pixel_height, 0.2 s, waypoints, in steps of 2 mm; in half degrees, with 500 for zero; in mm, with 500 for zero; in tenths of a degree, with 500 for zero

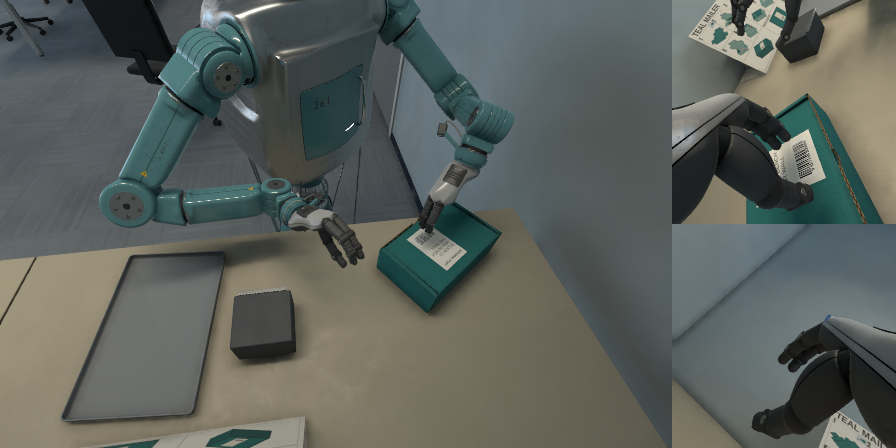R 24 505 319, 57 47 -67, 30 -88 -36, 63, tips 15 8 124, 21 85 126, 4 86 125. L 224 549 461, 0 100 0, 60 0 80, 56, tips 15 -12 124, 21 -82 125, 4 -83 126. Base. Camera 1464, 0 78 62, 100 0 0

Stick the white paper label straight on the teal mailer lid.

R348257479500500500501t500500500i500500500m500500500 L446200465500491500501t500501500i500499500m500500500 B500500500
